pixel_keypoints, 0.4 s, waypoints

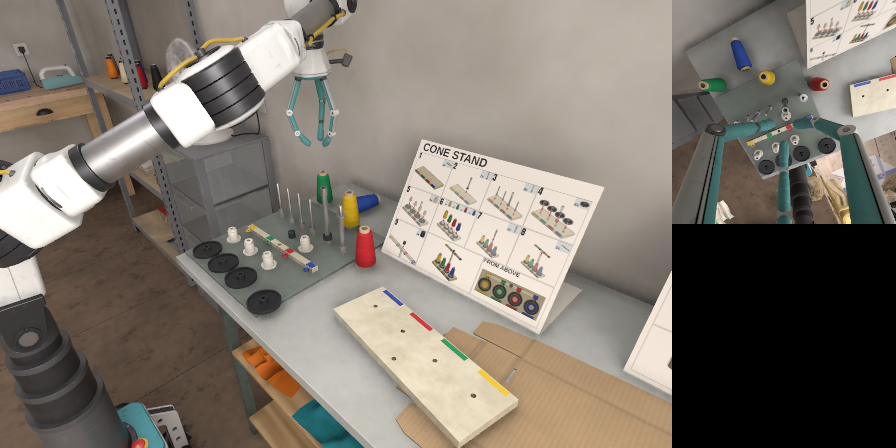R -43 -198 1012, 6 86 50, -23 50 -84, 32, tips 0 -23 199, 20 11 200, -20 11 200. Base. Camera 630, -6 -86 -50

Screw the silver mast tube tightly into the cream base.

R484380564491441562485456559t500499500i500500500m500500500 B500500500
